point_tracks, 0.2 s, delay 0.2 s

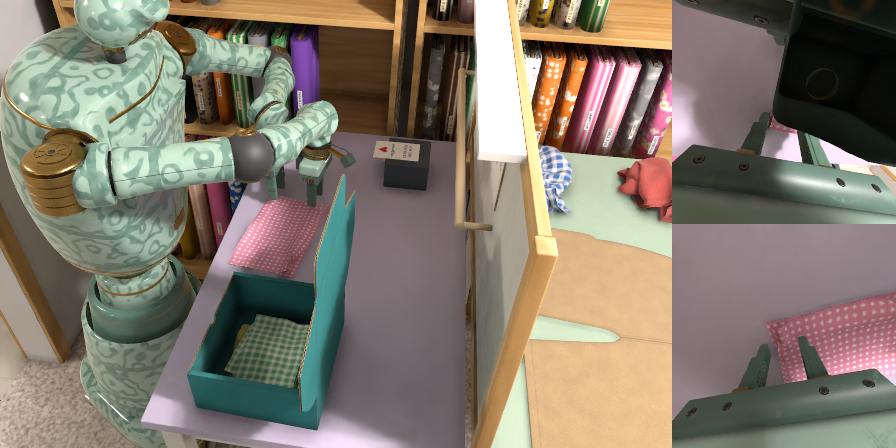R -51 -68 1442, -4 78 63, -29 59 -75, 40. L -145 -86 1464, 4 78 62, -28 60 -75, 40. Base. Camera 944, 0 -75 -66
0: (315.2, 153.0, 1.367)
1: (317.9, 188.3, 1.465)
2: (310.1, 202.1, 1.419)
10: (270.9, 146.2, 1.389)
11: (271.6, 195.1, 1.441)
12: (280.2, 181.5, 1.486)
base: (0.000, 0.000, 0.000)

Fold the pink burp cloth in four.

0: (315.3, 153.8, 1.369)
1: (318.0, 188.9, 1.467)
2: (310.3, 202.7, 1.422)
10: (271.6, 146.8, 1.391)
11: (272.2, 195.7, 1.442)
12: (280.7, 182.2, 1.487)
